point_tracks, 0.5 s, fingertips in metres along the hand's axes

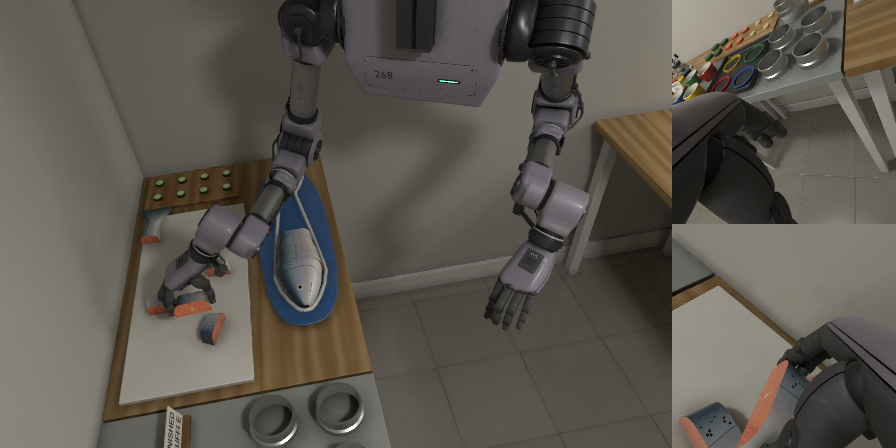R -324 178 1210, 8 73 68, -97 21 -12, 73, tips 15 4 125, 25 94 127, 5 90 125, -12 42 56, -28 39 51. L 352 153 1087, 8 73 68, 72 -51 47, 96, tips 15 12 123, 26 -105 124, 5 -106 125, -16 -106 122, -40 -102 103. Base. Camera 1027, -8 -73 -68
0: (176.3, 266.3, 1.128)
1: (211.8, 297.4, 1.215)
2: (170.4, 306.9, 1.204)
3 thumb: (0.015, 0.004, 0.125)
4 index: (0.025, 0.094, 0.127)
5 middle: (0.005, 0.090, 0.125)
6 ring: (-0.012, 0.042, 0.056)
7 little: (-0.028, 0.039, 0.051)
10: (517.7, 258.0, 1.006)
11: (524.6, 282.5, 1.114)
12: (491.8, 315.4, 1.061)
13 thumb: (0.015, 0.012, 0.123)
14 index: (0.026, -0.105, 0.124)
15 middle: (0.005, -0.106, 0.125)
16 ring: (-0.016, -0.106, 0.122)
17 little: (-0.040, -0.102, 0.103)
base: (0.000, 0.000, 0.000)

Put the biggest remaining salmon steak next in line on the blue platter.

0: (224.1, 231.4, 1.197)
1: (251.4, 264.3, 1.282)
2: (218.8, 270.8, 1.275)
3 thumb: (0.014, 0.017, 0.125)
4 index: (0.025, 0.093, 0.127)
5 middle: (0.005, 0.078, 0.124)
6 ring: (-0.012, 0.043, 0.056)
7 little: (-0.028, 0.040, 0.051)
10: (517.7, 258.1, 1.006)
11: (524.6, 282.7, 1.114)
12: (491.8, 315.6, 1.060)
